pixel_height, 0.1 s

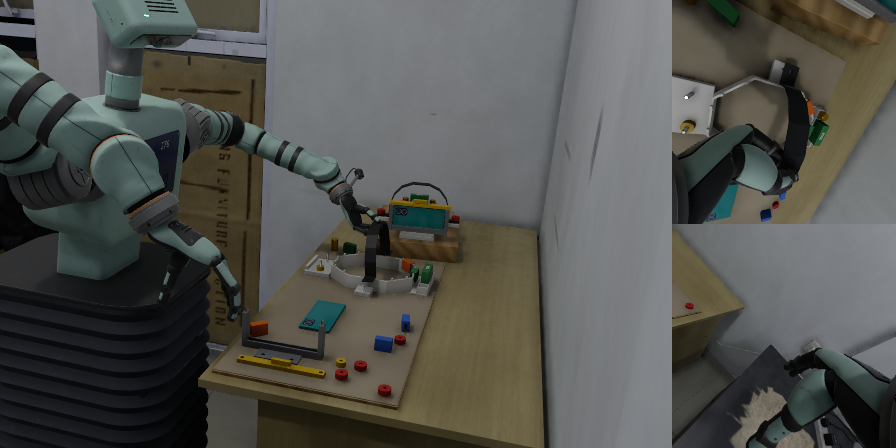R -154 379 815, 0 100 0, 97 0 -26, 81, tips 13 -10 103, 18 89 104, 3 90 105. L 140 527 1675, 75 0 -66, 1 -100 0, 0, tips 12 -34 104, 17 -44 105, 3 -45 105. Base. Camera 685, 2 30 95, 100 -6 0

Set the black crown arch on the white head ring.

R197303306500500500500 L377223158502501504500t501485494i499511496m500504498 B500500500
